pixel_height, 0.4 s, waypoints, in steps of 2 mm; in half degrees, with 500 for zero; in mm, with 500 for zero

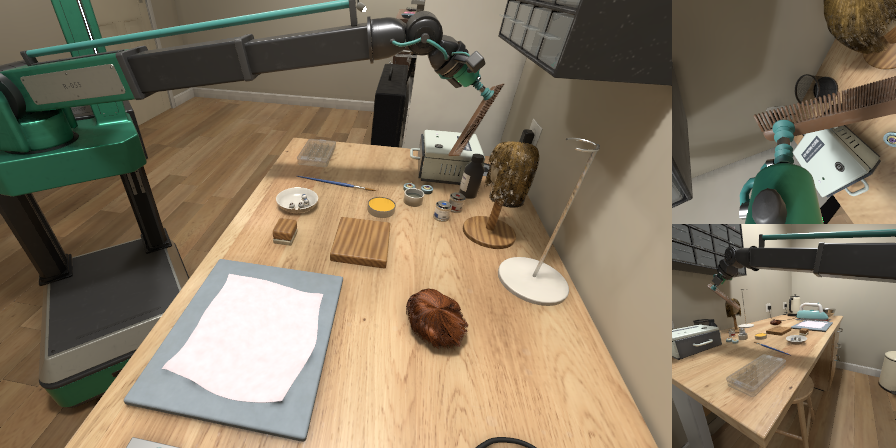R 328 204 761, 81 58 -3, -53 72 -45, 0. Camera 1190, 2 58 81, 100 -3 0

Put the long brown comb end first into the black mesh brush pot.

R513085502513518463500
